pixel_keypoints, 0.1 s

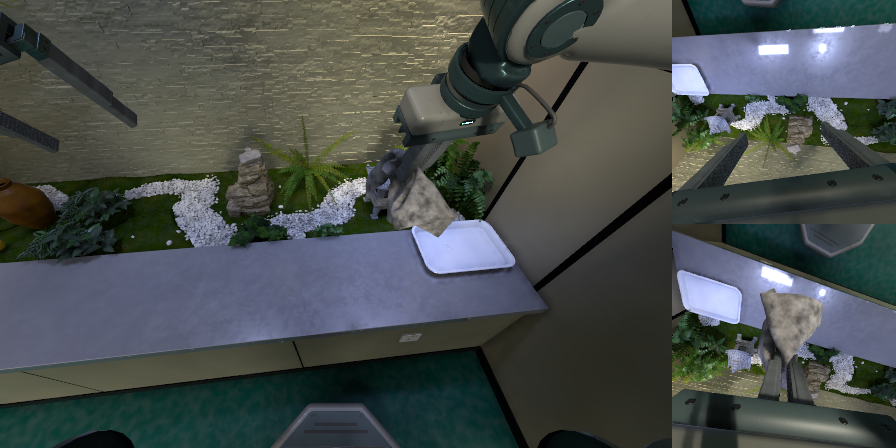R 125 -89 423, -11 32 94, -96 20 -18, 10. L -396 -150 385, 12 27 96, -96 28 4, 128. Base. Head 0 47. Camera 1506, 0 -68 -73

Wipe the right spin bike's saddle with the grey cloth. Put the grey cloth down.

R608351498577422497565425499 L140254496210378497295337498 B510508515
